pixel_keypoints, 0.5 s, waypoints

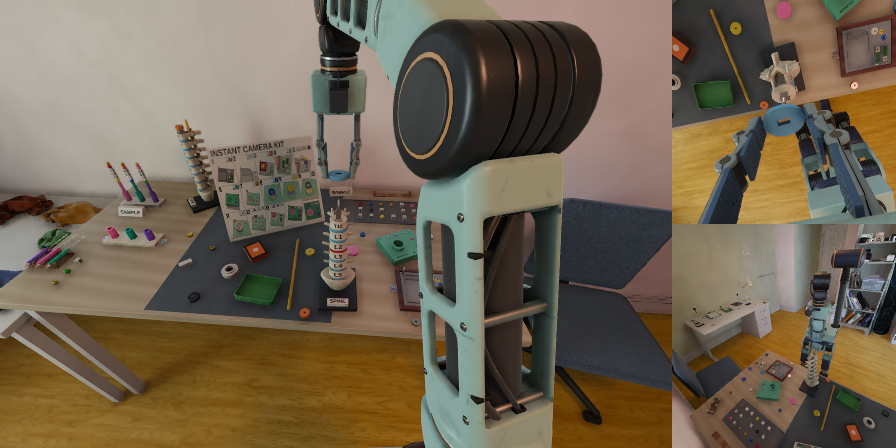R 6 -122 570, 0 78 63, 100 1 -2, 46. Base. Camera 703, 0 -77 -63

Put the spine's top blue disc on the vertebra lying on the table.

R566410647546476630571478625
